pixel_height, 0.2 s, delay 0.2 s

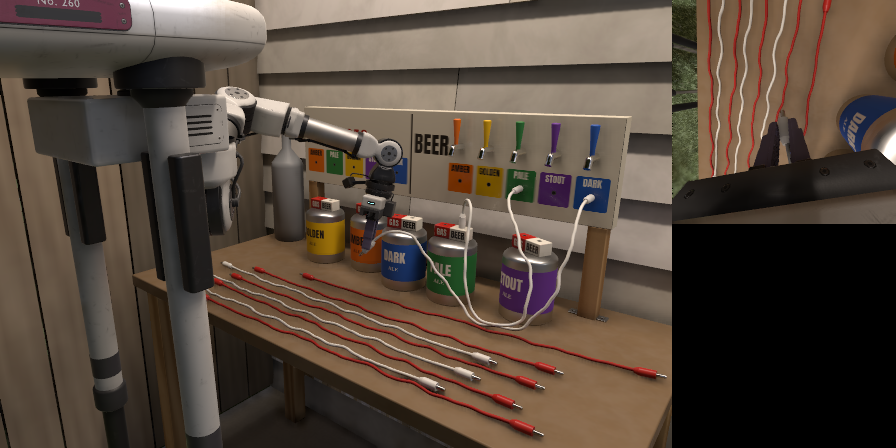R 72 380 1187, -20 98 -7, 30 13 95, 14. Base. Camera 539, 0 27 96, 100 1 0

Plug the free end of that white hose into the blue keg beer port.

R386201248497472445487 B500500500
